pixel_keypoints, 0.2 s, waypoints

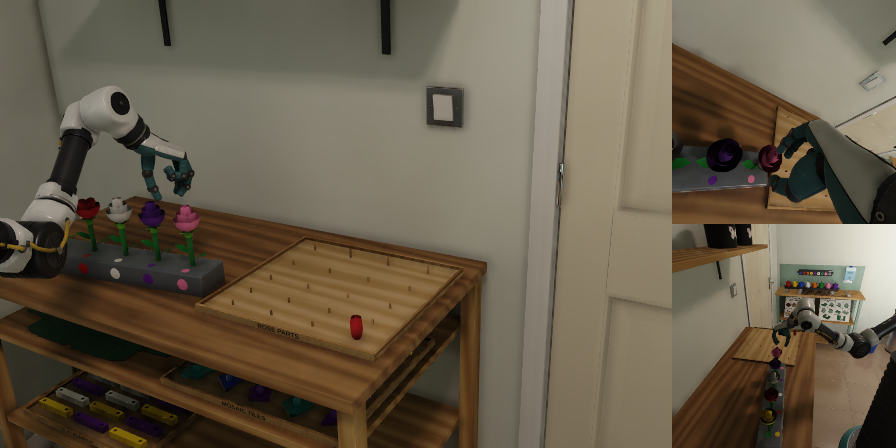R -345 -67 1490, 5 93 37, 76 -27 58, 32, tips 15 23 125, 24 70 126, 6 70 126, -10 40 66, -21 39 60. Base. Camera 693, -5 -93 -37

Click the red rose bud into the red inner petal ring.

R346373479340464479366454480t500500500i500500500m500501500r500500500l499500499 B500500500
